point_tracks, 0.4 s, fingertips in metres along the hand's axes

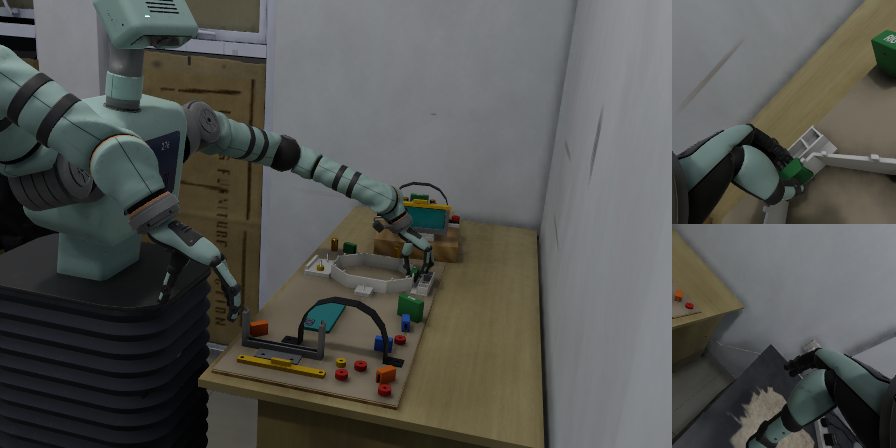R -177 103 889, -6 95 31, 96 14 -23, 81, tips 13 -10 103, 18 89 104, 3 90 105. L 205 122 1761, -6 96 27, -96 -13 23, 18, tips 13 -20 105, 18 -51 106, 3 -52 105. Base. Camera 685, 6 -95 -30
0: (197.9, 214.1, 0.852)
1: (162.1, 296.5, 0.900)
2: (233.8, 309.4, 0.877)
3 thumb: (0.013, -0.010, 0.103)
4 index: (0.018, 0.089, 0.104)
5 middle: (0.003, 0.090, 0.105)
10: (419.5, 225.5, 1.729)
11: (407.7, 269.6, 1.766)
12: (422.6, 271.7, 1.757)
13 thumb: (0.013, -0.020, 0.105)
14 index: (0.018, -0.051, 0.106)
15 middle: (0.003, -0.052, 0.105)
base: (0.000, 0.000, 0.000)

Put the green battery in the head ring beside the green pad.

0: (197.9, 214.0, 0.852)
1: (162.2, 296.4, 0.900)
2: (233.9, 309.3, 0.877)
10: (421.0, 212.5, 1.689)
11: (400.4, 255.9, 1.736)
12: (432.5, 261.6, 1.709)
13 thumb: (0.013, 0.002, 0.105)
14 index: (0.018, -0.077, 0.106)
15 middle: (0.003, -0.078, 0.105)
